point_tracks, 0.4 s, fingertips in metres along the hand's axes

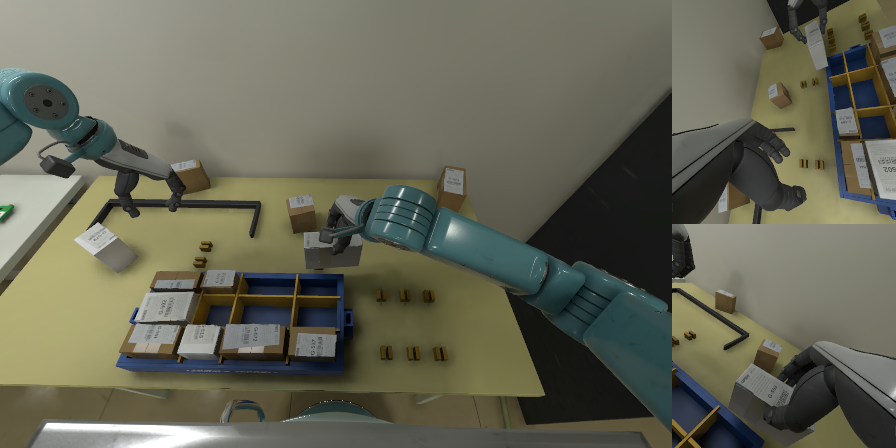R -4 28 540, -32 61 73, -9 -78 61, 34, tips 15 21 124, 21 70 126, 4 70 125. L -352 -32 527, -27 75 61, -73 26 -64, 46, tips 15 -16 124, 21 -77 125, 4 -77 125. Base. Head 1 52. Camera 612, 0 -62 -79
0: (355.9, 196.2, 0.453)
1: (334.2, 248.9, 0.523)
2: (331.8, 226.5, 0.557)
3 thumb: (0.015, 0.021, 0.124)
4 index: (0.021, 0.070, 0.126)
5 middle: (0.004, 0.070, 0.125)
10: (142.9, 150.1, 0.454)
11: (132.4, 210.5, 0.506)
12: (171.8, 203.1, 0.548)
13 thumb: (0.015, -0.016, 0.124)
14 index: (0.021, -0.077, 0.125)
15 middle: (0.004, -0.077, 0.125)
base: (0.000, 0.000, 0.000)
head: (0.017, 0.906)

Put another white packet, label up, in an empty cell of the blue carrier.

0: (299.6, 206.2, 0.421)
1: (282.6, 255.6, 0.497)
2: (284.7, 237.9, 0.522)
3 thumb: (0.016, 0.031, 0.122)
4 index: (0.021, 0.064, 0.124)
5 middle: (0.004, 0.066, 0.124)
10: (142.8, 150.2, 0.454)
11: (132.3, 210.6, 0.506)
12: (171.9, 203.1, 0.548)
head: (0.015, 0.907)
